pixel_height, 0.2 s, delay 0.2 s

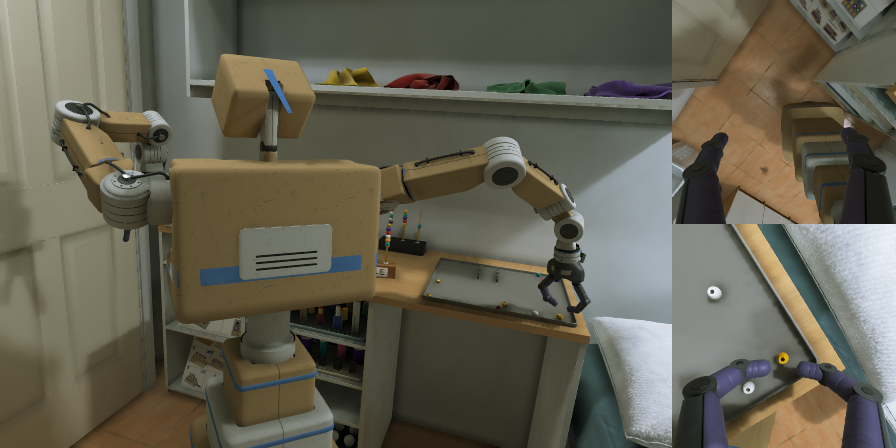R 624 487 1117, 16 98 11, 57 0 -82, 26, tips 0 -22 130, 0 21 131. L -494 385 1252, 0 100 0, 91 0 41, 126, tips 0 75 146, 0 -74 147. Base. Camera 521, 1 25 97, 100 -5 0

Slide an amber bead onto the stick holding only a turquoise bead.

R561308032500500500501t500499500i500501499 L154234137500500500500 B500500500
